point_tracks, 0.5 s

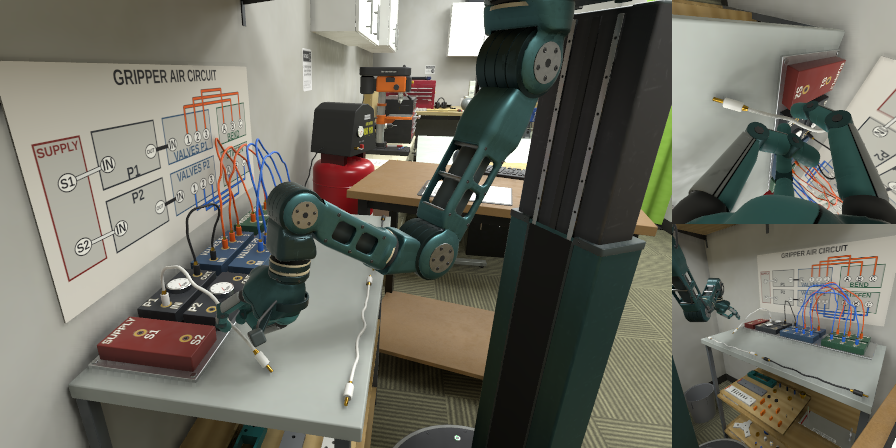R -161 169 656, -62 58 52, -56 -80 21, 28, tips 0 29 106, 16 9 153, -16 9 152. Base. Camera 1350, 0 -93 -36
0: (277.1, 289.5, 0.593)
1: (244.7, 337.5, 0.651)
2: (230.0, 313.0, 0.661)
3: (0.000, 0.029, 0.106)
4: (0.016, 0.009, 0.153)
5: (-0.016, 0.009, 0.152)
base: (0.000, 0.000, 0.000)

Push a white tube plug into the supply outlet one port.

0: (231.0, 305.6, 0.552)
1: (239.6, 360.0, 0.623)
2: (225.9, 336.9, 0.647)
5: (-0.016, 0.009, 0.153)
